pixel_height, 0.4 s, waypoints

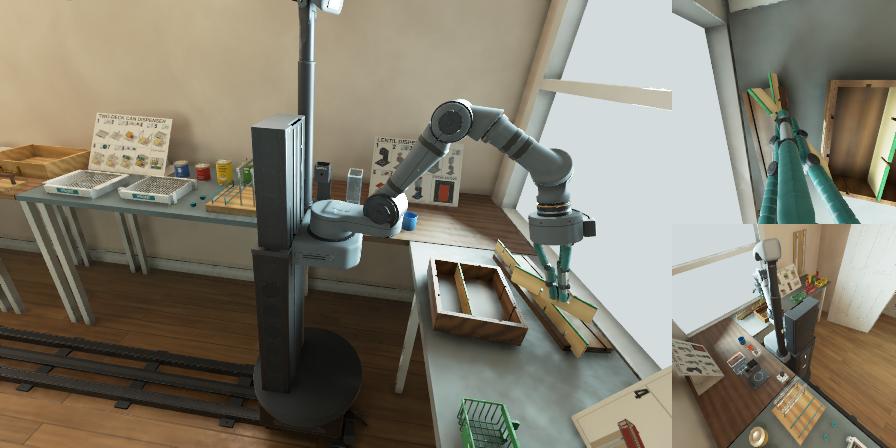R 555 459 592, 26 93 -26, -85 9 -52, 9. Base. Camera 580, 3 46 89, 100 -6 0

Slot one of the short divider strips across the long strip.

R511288117497435507491 B500500500
